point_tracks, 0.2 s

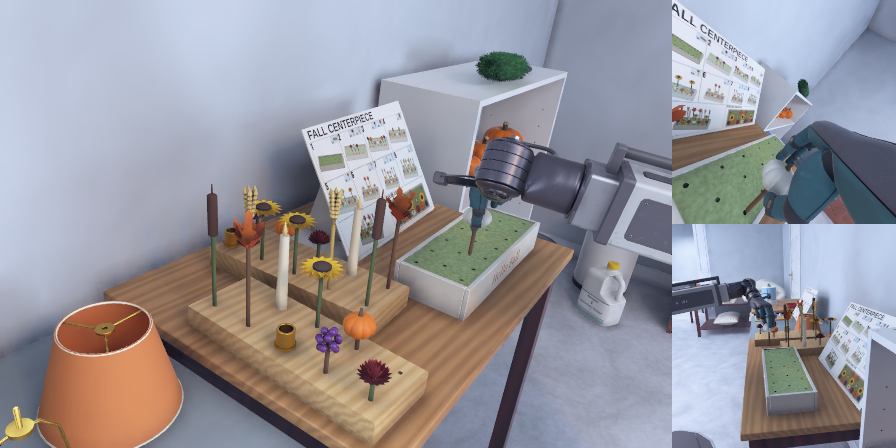R 255 -21 1008, 1 69 72, 28 -70 66, 40, tips 15 17 122, 24 72 123, 6 72 123, -8 30 71, -17 31 63. Base. Camera 579, 9 -90 -42
0: (489.0, 160.4, 0.921)
1: (474.4, 223.2, 0.988)
2: (478.0, 200.4, 1.028)
3: (0.015, 0.017, 0.122)
4: (0.024, 0.072, 0.123)
5: (0.006, 0.072, 0.123)
6: (-0.008, 0.030, 0.071)
7: (-0.017, 0.031, 0.063)
base: (0.000, 0.000, 0.000)

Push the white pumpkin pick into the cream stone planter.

0: (499.7, 149.7, 0.962)
1: (487.3, 208.1, 1.034)
2: (492.7, 192.2, 1.063)
3: (0.015, 0.023, 0.121)
4: (0.024, 0.070, 0.123)
5: (0.006, 0.069, 0.122)
6: (-0.008, 0.029, 0.070)
7: (-0.016, 0.031, 0.064)
